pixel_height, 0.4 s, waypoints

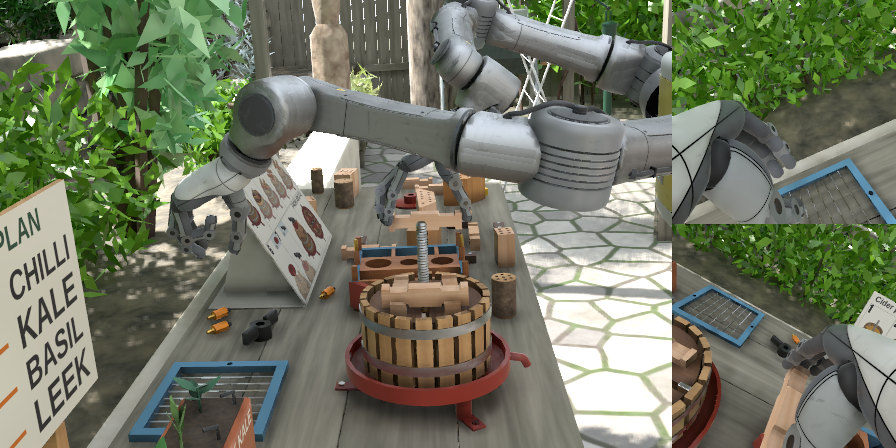R 118 391 1288, -4 99 -17, -99 -2 12, 104, tips 8 -16 130, 25 111 135, 6 117 132, -13 123 128. L -186 340 1057, 2 95 30, 99 1 -11, 30, tips 15 -28 134, 25 -74 135, 7 -74 136, -11 -43 71. Base. Camera 602, -2 29 96, 100 7 0

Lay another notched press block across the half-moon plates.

R423236216500500501495t501505502i499500500m500493501r500500500 L216243263500500500499t500500500m500500500r500500500 B500500500
